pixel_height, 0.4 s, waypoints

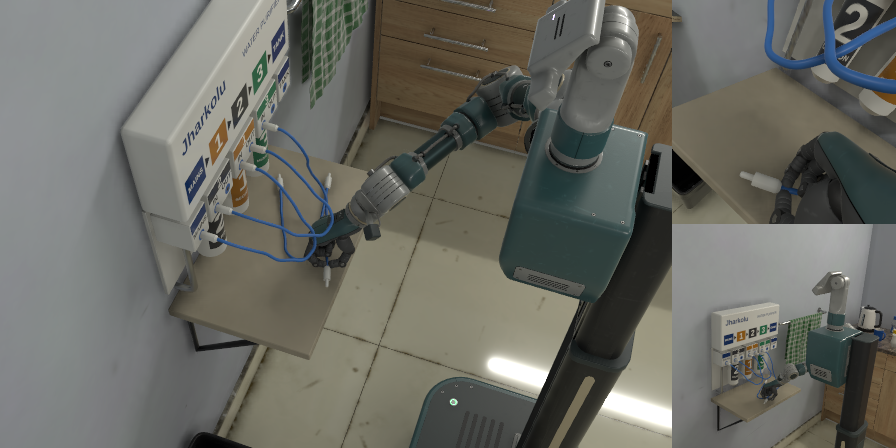R -8 1419 964, -2 97 -25, -100 0 9, 0, tips 18 39 105, 19 54 106, 6 44 68, -10 41 60, -21 40 55. Camera 1436, 1 80 60, 100 -1 0

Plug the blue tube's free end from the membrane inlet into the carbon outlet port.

R326265027500500500501t503523485i505480486m500500496r500500497l500501497
